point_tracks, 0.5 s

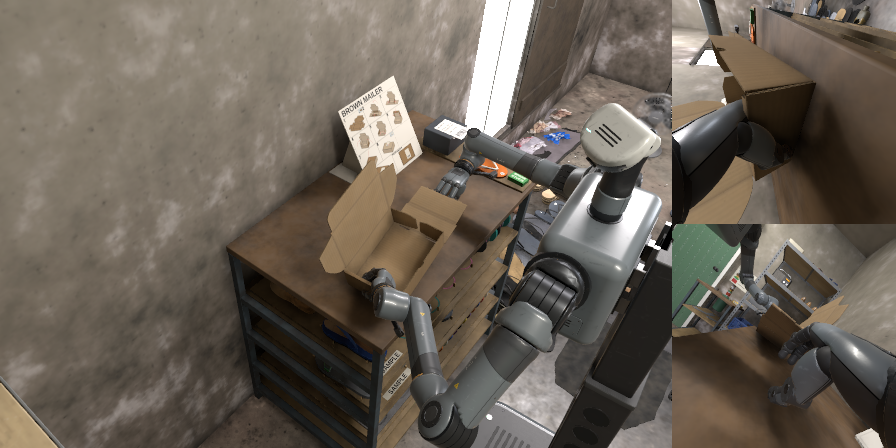R 348 -51 1827, -37 92 15, -45 -4 -89, 47, tips 17 15 123, 26 78 124, 6 79 124, -15 79 121. L 84 185 1600, -59 20 78, -57 58 -59, 4, tips 17 -42 122, 25 -64 124, 6 -62 124, -14 -59 120. Base. Camera 1249, 0 -73 -68
0: (460.6, 171.7, 1.809)
1: (448.1, 207.7, 1.856)
2: (442.2, 206.3, 1.797)
3: (0.017, 0.015, 0.123)
4: (0.026, 0.078, 0.124)
5: (0.006, 0.079, 0.124)
6: (-0.015, 0.079, 0.121)
10: (394.7, 284.8, 1.507)
11: (363.1, 292.7, 1.593)
12: (367.9, 287.1, 1.607)
13: (0.017, -0.042, 0.122)
14: (0.025, -0.064, 0.124)
15: (0.006, -0.062, 0.124)
16: (-0.014, -0.059, 0.120)
base: (0.000, 0.000, 0.000)

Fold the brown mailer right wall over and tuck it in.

0: (448.5, 184.5, 1.767)
1: (436.5, 220.8, 1.816)
2: (429.8, 220.3, 1.757)
3: (0.017, 0.014, 0.124)
4: (0.026, 0.079, 0.124)
5: (0.006, 0.079, 0.125)
6: (-0.016, 0.079, 0.121)
10: (398.6, 284.6, 1.527)
11: (364.0, 293.0, 1.603)
12: (367.7, 289.2, 1.617)
13: (0.020, -0.067, 0.110)
14: (0.024, -0.051, 0.120)
15: (0.006, -0.056, 0.121)
16: (-0.014, -0.057, 0.119)
base: (0.000, 0.000, -0.001)
